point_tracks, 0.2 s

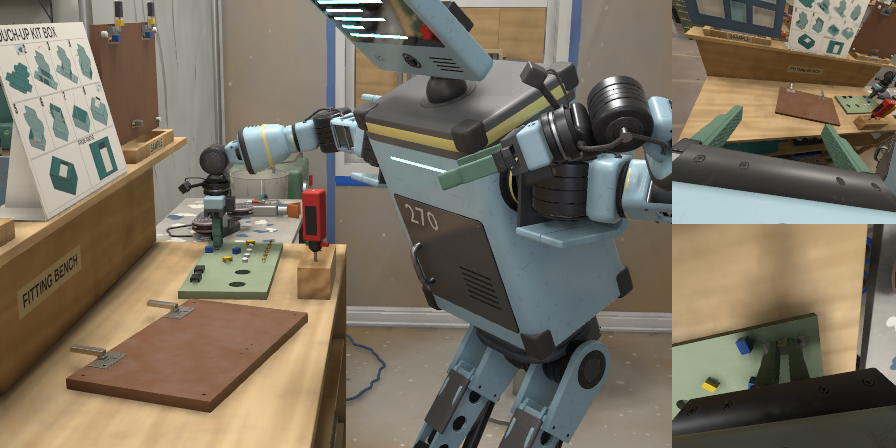R -297 42 2162, 0 97 24, 2 -24 97, 13. L 159 -68 1109, -87 31 39, 33 -22 92, 110. Base. Camera 600, 0 -97 -24
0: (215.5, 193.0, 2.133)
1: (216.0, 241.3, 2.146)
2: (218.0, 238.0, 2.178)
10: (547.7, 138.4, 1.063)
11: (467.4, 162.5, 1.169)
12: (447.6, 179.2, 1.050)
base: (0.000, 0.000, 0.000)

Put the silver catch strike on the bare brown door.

0: (215.4, 189.8, 2.131)
1: (216.3, 237.6, 2.150)
2: (217.5, 235.6, 2.170)
